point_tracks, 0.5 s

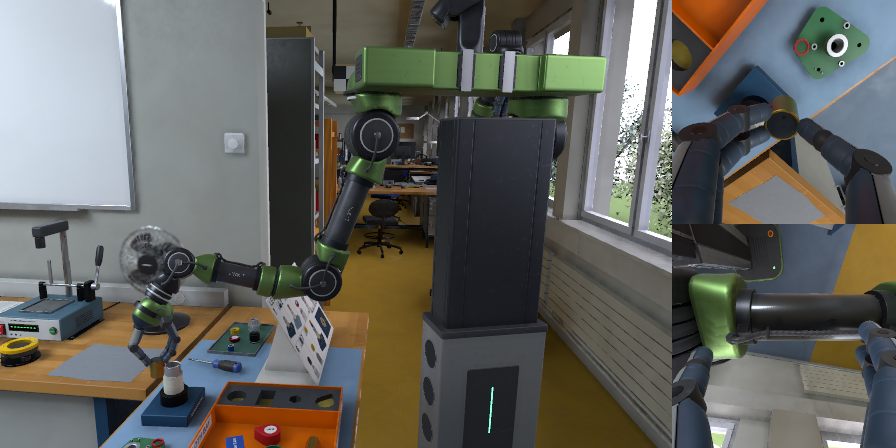R 518 -311 1325, -1 98 19, -18 -18 97, 126, tips 0 -75 145, 12 74 147, -12 74 147. L -435 323 1089, -1 98 19, -79 10 -60, 22, tips 0 20 145, 12 -19 146, -12 -19 146. Base. Camera 1558, 1 -98 -18
0: (514.3, 74.6, 1.303)
1: (525.6, 116.0, 1.254)
2: (497.9, 118.2, 1.396)
3: (0.000, -0.075, 0.145)
4: (0.012, 0.074, 0.147)
5: (-0.012, 0.074, 0.147)
10: (151.9, 309.5, 1.067)
11: (145.9, 359.0, 1.076)
12: (164.1, 354.1, 1.102)
13: (0.000, 0.020, 0.145)
14: (0.012, -0.019, 0.146)
15: (-0.012, -0.019, 0.146)
base: (0.000, 0.000, 0.000)

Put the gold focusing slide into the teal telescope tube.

0: (512.7, 76.0, 1.316)
1: (523.9, 116.9, 1.267)
2: (496.6, 119.2, 1.408)
3: (0.000, -0.074, 0.146)
10: (153.4, 307.7, 1.075)
11: (150.5, 356.2, 1.088)
12: (162.2, 353.0, 1.105)
13: (0.000, 0.006, 0.140)
14: (0.012, -0.006, 0.142)
15: (-0.012, -0.006, 0.142)
base: (0.077, -0.015, 0.003)
